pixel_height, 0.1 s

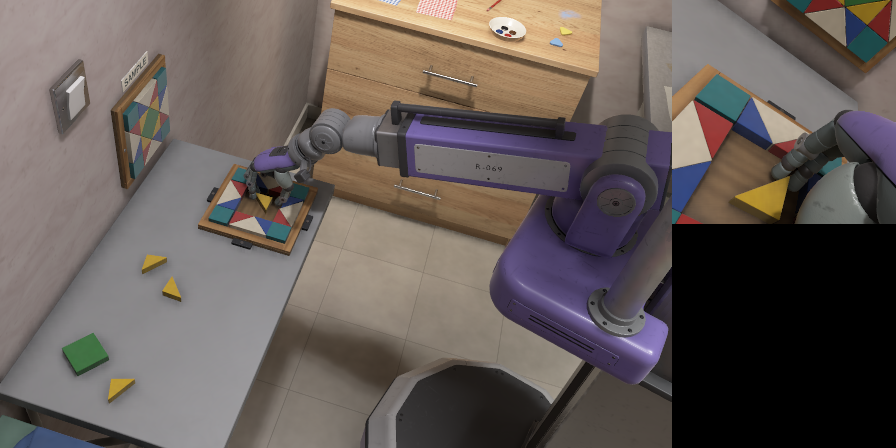R -15 1045 1033, 0 100 -6, -92 2 38, 38, tips 15 23 121, 24 77 123, 7 76 123, -8 30 74, -18 31 65. Base. Camera 1071, 9 73 68, 99 -12 0

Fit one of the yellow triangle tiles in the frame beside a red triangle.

R267191042499499492502t500496501i500498500m500498501r500501503l500501503 B500500500
